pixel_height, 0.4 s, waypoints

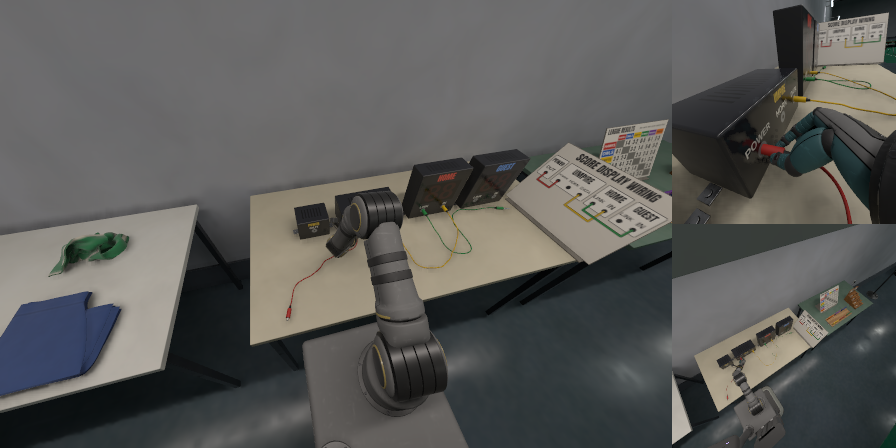R 74 711 599, -18 64 75, 97 0 23, 1, tips 12 29 103, 13 49 106, 5 37 53. Base. Head -14 49. Camera 758, 0 75 66, 100 0 0

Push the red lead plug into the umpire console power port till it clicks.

R352224048500499500499t504530485i507468481m500500499 B500500500 E505499
